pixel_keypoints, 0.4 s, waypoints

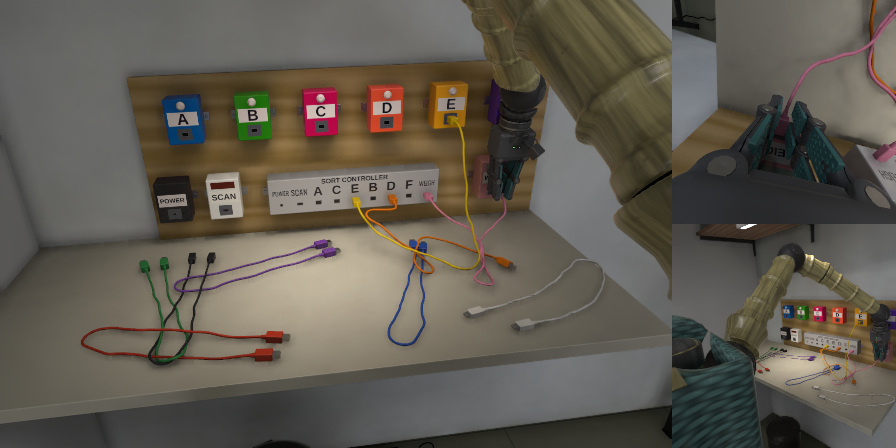R 374 -81 1106, 0 82 58, -99 8 -11, 16. Base. Camera 527, -3 -90 -44

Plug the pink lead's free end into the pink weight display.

R673374499674444500650446498 B500500500
